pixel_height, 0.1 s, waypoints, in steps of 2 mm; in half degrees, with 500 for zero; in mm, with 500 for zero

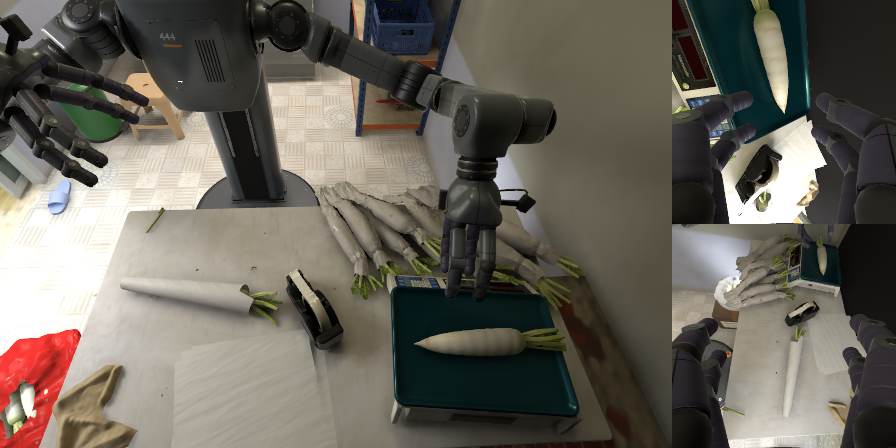R -346 368 421, 75 66 -7, 6 -17 -98, 151, tips 22 -87 176, 22 87 176, -22 87 176, -22 -87 176. L 230 544 262, 0 80 -60, -21 -58 -79, 73, tips 22 46 176, 22 -46 176, -22 -46 176, -22 46 176. Camera 1533, 1 82 57, 100 -2 0

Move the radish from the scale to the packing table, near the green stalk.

R113133583500500500500 L456295477503488514501t500500500i500499500m500499500r500501500
